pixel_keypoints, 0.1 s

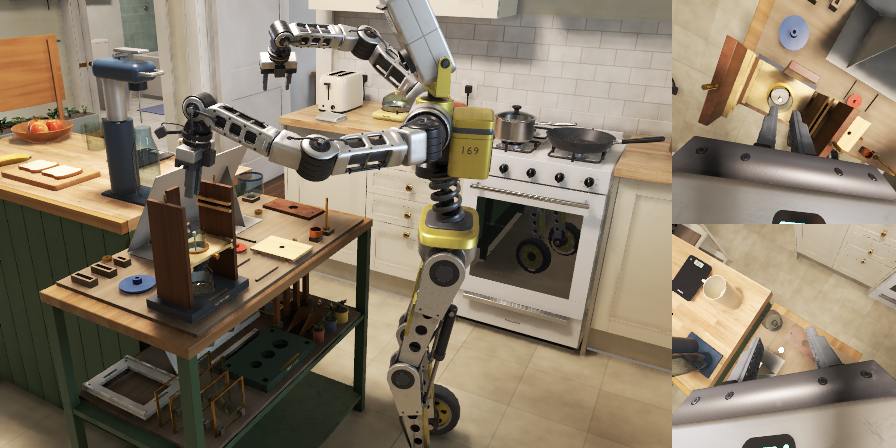R -193 -445 1980, -15 54 83, 97 -8 23, 60. L -347 -80 1482, -18 89 42, 26 -37 89, 18. Base. Camera 804, 1 -92 -38

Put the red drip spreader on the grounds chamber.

R442250500 L363354511363421510356428510 B500500500
